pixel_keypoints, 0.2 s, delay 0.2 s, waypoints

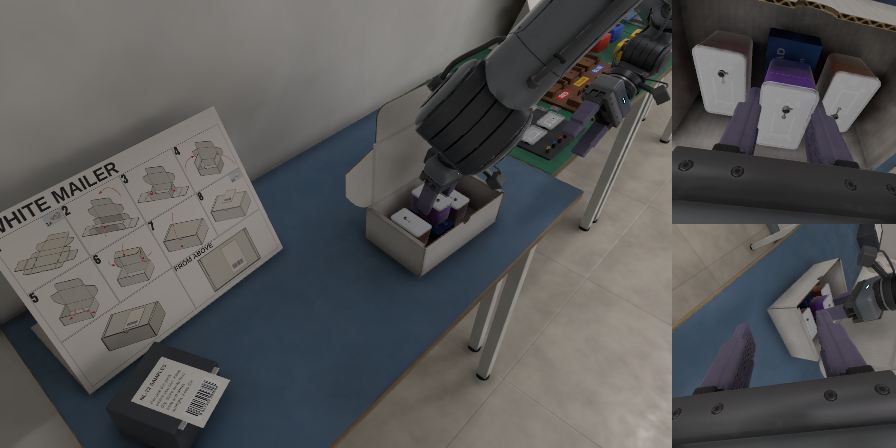R 468 -163 1044, -63 78 3, -57 -43 -70, 60. L 193 -46 1063, -15 60 79, -74 46 -49, 43. Base. Camera 1563, 0 -73 -68

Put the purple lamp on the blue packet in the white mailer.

R777302500 L614406505582480503607457508 B500500500
